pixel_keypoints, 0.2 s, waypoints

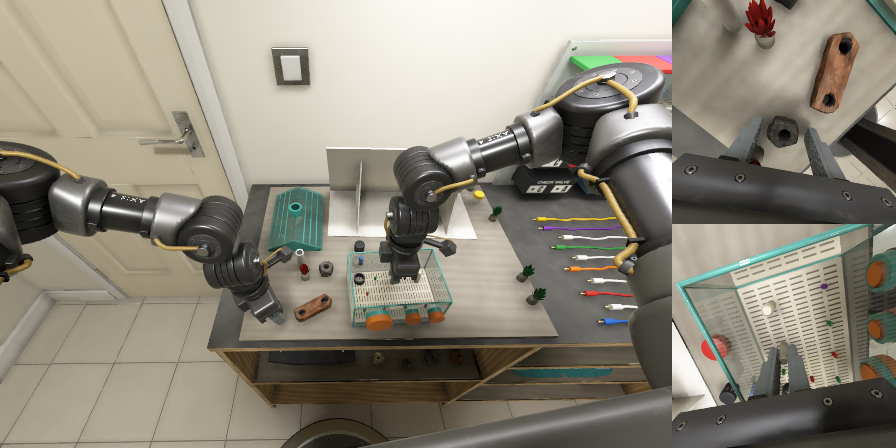R 137 120 662, 0 66 75, 2 75 -66, 11. L -140 189 642, 15 58 80, 52 65 -56, 56. Base. Head -9 49. Camera 1460, 0 -66 -75

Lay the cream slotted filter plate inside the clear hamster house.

R566532506556572501557583511 L417591500 B500500500
